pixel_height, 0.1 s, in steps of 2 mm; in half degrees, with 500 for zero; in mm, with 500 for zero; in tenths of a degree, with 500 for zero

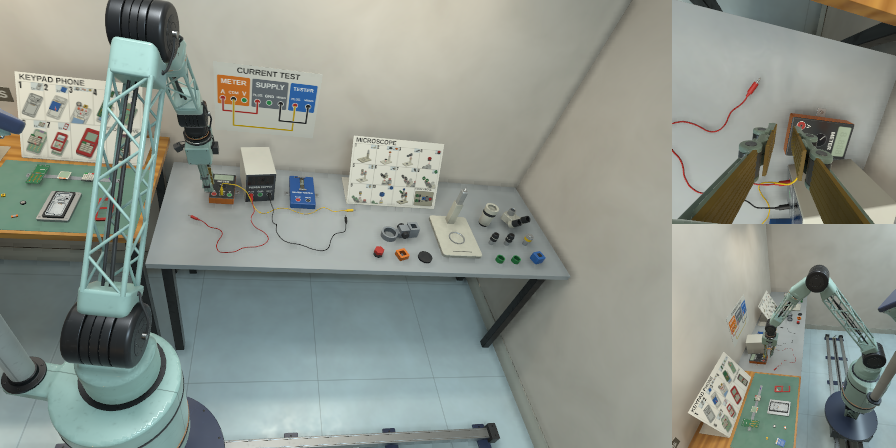R -309 1082 1266, 7 98 18, -14 -16 98, 26. Base. Camera 1940, 12 69 72, 98 -17 0

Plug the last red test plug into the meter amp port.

R207184432500506517500 B500500500
